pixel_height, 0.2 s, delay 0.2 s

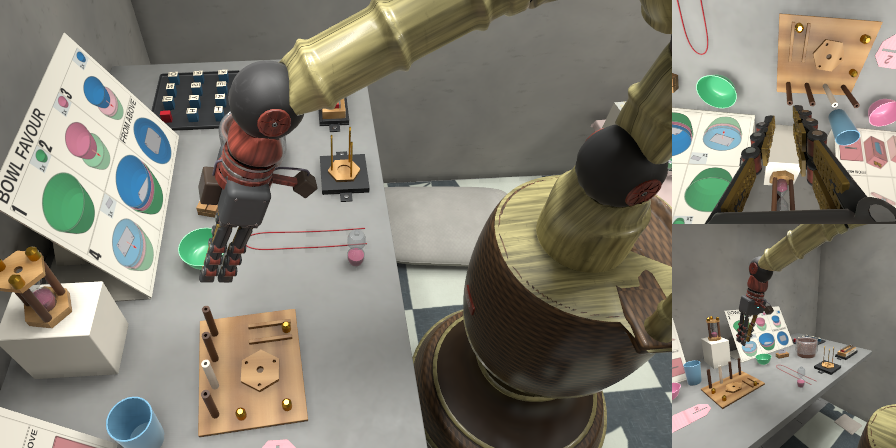R -171 618 443, -35 93 -9, 25 0 -97, 24. Camera 801, 0 77 64, 100 0 0

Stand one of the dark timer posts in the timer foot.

R219270158
